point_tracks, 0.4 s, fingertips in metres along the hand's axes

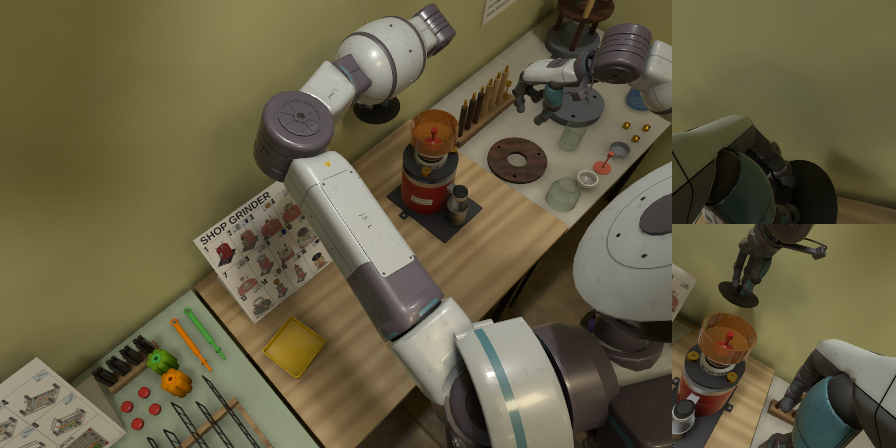R 457 -263 1111, 7 51 85, -61 -65 45, 15, tips 22 33 153, 23 83 155, 9 54 93. L 104 -316 1213, 8 52 85, 99 6 -13, 16, tips 22 -39 152, 33 -75 155, 9 -75 154. Base. Camera 1208, -9 -53 -85
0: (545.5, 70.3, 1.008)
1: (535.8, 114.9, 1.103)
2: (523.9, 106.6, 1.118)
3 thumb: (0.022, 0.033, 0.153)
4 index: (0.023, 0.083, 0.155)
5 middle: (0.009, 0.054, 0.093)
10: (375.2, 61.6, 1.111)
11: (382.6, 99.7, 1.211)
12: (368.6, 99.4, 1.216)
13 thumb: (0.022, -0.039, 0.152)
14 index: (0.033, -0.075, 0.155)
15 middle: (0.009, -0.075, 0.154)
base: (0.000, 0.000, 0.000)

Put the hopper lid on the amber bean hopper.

0: (545.6, 70.4, 1.008)
1: (535.9, 114.9, 1.103)
2: (523.9, 106.6, 1.118)
4 index: (0.023, 0.084, 0.155)
5 middle: (0.009, 0.055, 0.093)
10: (403.4, 60.0, 1.047)
11: (405.9, 101.5, 1.146)
12: (397.7, 99.5, 1.152)
13 thumb: (0.023, -0.056, 0.147)
14 index: (0.032, -0.066, 0.151)
15 middle: (0.009, -0.066, 0.150)
